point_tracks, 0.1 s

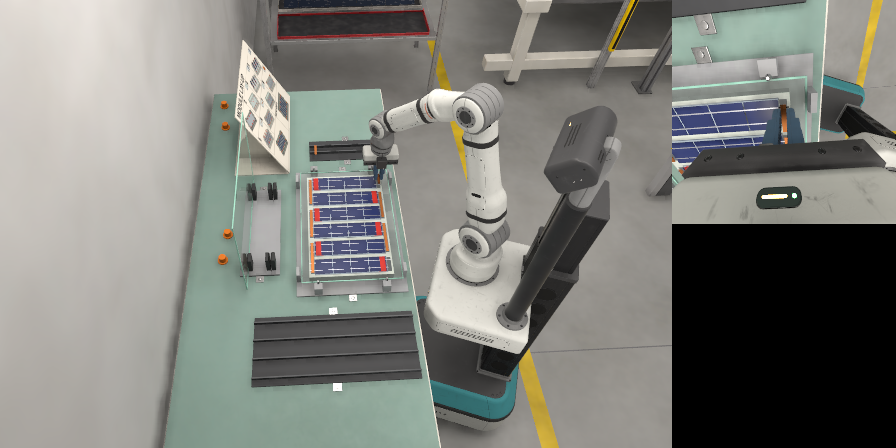R 142 -163 1727, 0 61 79, 100 -4 3, 7. Base. Camera 1322, 0 -61 -79
0: (379.9, 148.6, 1.632)
1: (373.3, 174.7, 1.727)
2: (381.5, 174.4, 1.728)
base: (0.000, 0.000, 0.000)

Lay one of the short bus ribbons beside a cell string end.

0: (379.8, 150.8, 1.639)
1: (373.2, 176.6, 1.734)
2: (381.2, 176.3, 1.735)
